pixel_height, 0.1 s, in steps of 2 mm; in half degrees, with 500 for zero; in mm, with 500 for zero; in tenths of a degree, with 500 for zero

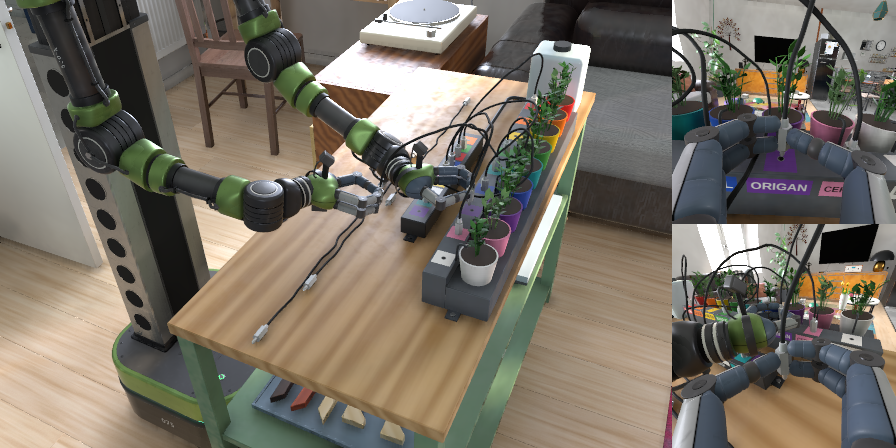R 45 697 1003, 98 17 3, 4 -4 -100, 7, tips 0 -12 129, 12 12 131, -12 12 131. L 223 712 1011, 88 1 -47, -47 1 -88, 6, tips 0 11 128, 12 -12 131, -12 -12 131. Base. Camera 1627, -4 61 79, 100 6 0

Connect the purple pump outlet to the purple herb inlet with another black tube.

R381193465500500499493t500505497i500493495m500495497 L474193458500500500494t500492496i500508496m500507496 B500500500
